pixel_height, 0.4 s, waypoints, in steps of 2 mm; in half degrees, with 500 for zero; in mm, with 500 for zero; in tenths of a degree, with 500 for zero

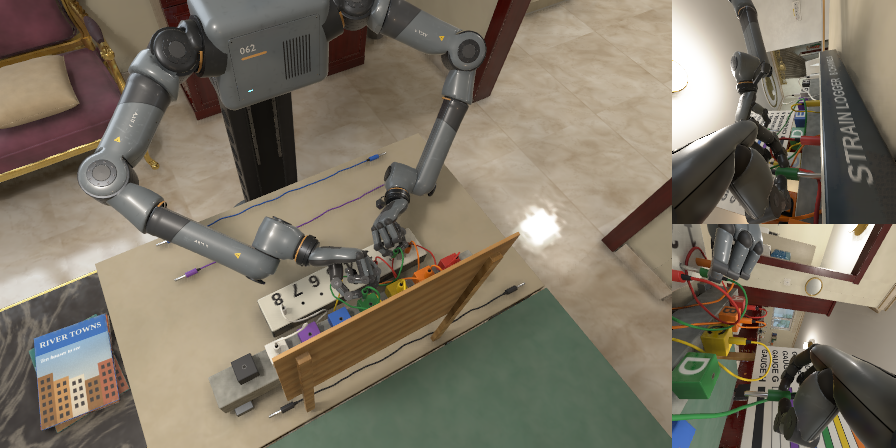R 88 831 335, 50 39 -77, 85 -39 35, 1, tips 16 33 108, 25 55 109, 6 45 63, -14 44 56. L 175 956 491, 32 35 -88, 71 53 47, 0, tips 13 -34 107, 25 -54 110, 6 -45 63, -14 -43 56. Base. Camera 1896, 3 86 52, 100 -3 0

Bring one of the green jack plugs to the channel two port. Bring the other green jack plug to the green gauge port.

R366294533500500500499t503512495i499489493m500500499r500500500 L393255463500501500501t505488495i499511493m500500500r500500500 B500500500
